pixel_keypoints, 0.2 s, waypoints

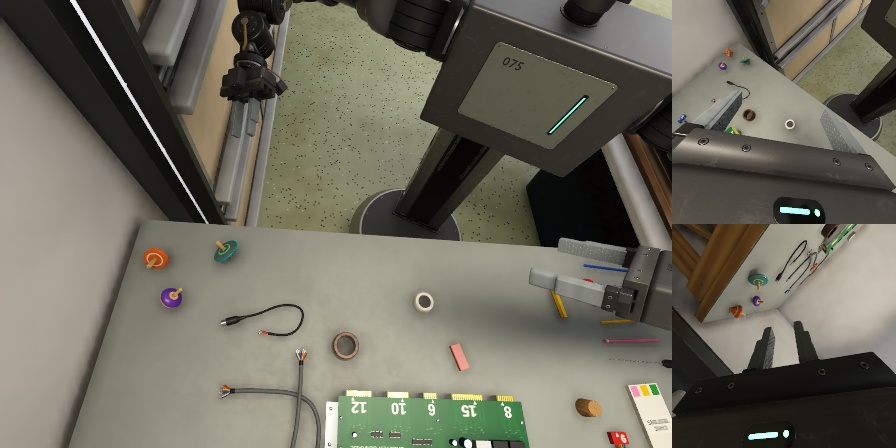R -193 -195 677, -8 99 -10, 89 3 -45, 28. L 295 49 436, -68 -19 71, 73 -28 63, 110. Camera 724, 9 -43 -90

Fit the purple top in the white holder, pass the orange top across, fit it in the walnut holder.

R408303442387389464403391456 L844599501731530500701582501
